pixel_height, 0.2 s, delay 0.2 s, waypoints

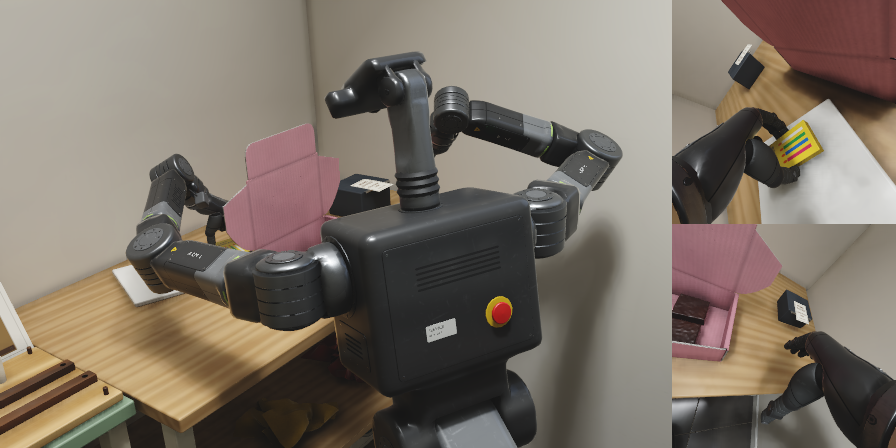R 138 558 1563, 0 100 0, -43 0 90, 96, tips 15 -12 123, 21 106 124, 4 106 125, -13 107 122, -28 104 102. L -291 666 1595, -5 100 8, -84 0 -54, 51, tips 15 -14 125, 24 -80 125, 6 -80 125, -10 -40 63, -21 -39 57. Base. Camera 701, -3 37 93, 100 8 0

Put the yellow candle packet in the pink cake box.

R419191143 L226234064499500500486t501494500i500504499m500505499r500500498l501499497 B500500500
